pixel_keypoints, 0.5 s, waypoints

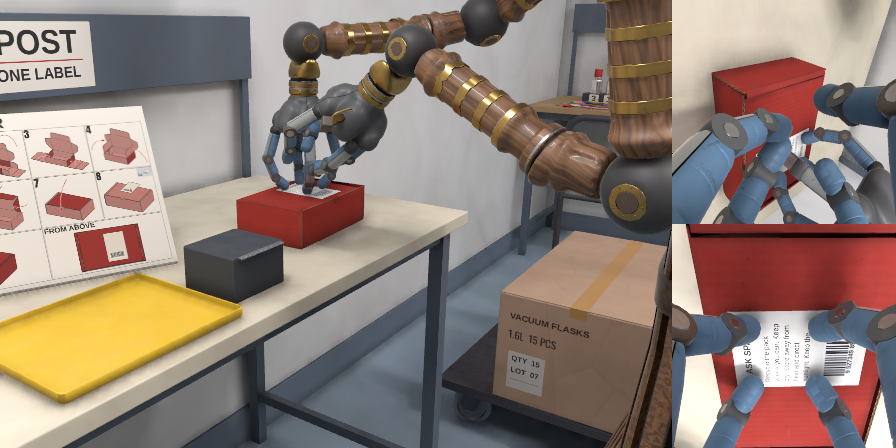R -69 -90 1400, -2 95 30, 24 29 -93, 59, tips 0 -39 178, 39 0 179, 0 40 179, -39 0 178. L -45 -108 1203, -58 58 58, -81 -30 -51, 33, tips 0 45 179, 8 3 178, -3 -8 177, -52 0 180. Base. Camera 1264, 0 -96 -29

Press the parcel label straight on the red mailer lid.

R468346498464425500471438495t500499501i500500500m500500500r499499500 L460347430415415439435423435t500500500i495497497m503504497r500500500 B500500500
